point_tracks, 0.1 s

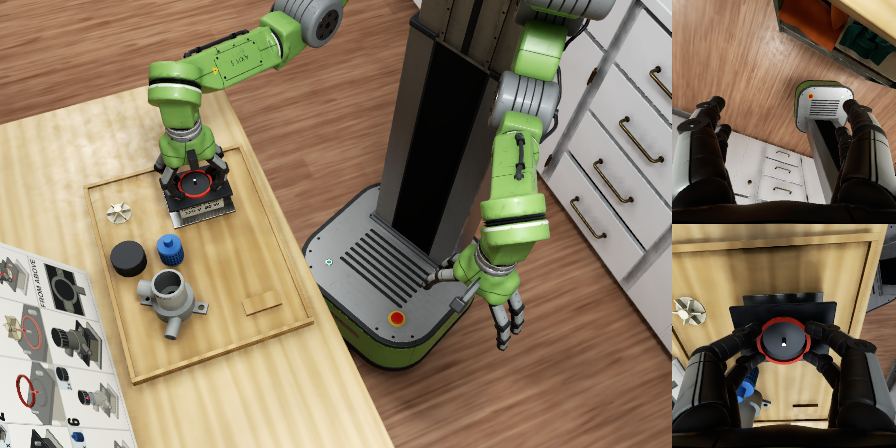R -260 -77 1254, -5 53 84, 93 -27 23, 45, tips 19 -31 146, 18 30 146, -18 30 146, -18 -31 146. L 214 129 1078, -5 53 84, -73 -59 33, 126, tips 18 74 147, 18 -74 147, -18 -74 147, -18 74 147. Base. Camera 1114, 5 -53 -84
0: (185.6, 139.8, 1.153)
1: (176.7, 185.8, 1.247)
2: (211.5, 176.7, 1.262)
3: (0.019, -0.031, 0.146)
4: (0.018, 0.030, 0.146)
5: (-0.018, 0.030, 0.146)
6: (-0.018, -0.031, 0.146)
10: (488.6, 268.3, 0.976)
11: (434.1, 275.9, 1.102)
12: (507.9, 334.2, 1.054)
13: (0.018, 0.074, 0.147)
14: (0.018, -0.074, 0.147)
15: (-0.018, -0.074, 0.147)
16: (-0.018, 0.074, 0.147)
base: (0.000, 0.000, 0.000)

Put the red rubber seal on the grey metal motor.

0: (185.9, 140.4, 1.155)
1: (180.8, 185.3, 1.250)
2: (207.9, 178.3, 1.262)
3: (0.019, -0.028, 0.145)
4: (0.018, 0.026, 0.145)
5: (-0.018, 0.026, 0.145)
6: (-0.018, -0.027, 0.145)
10: (488.8, 268.2, 0.976)
11: (434.3, 275.7, 1.102)
12: (508.1, 334.1, 1.054)
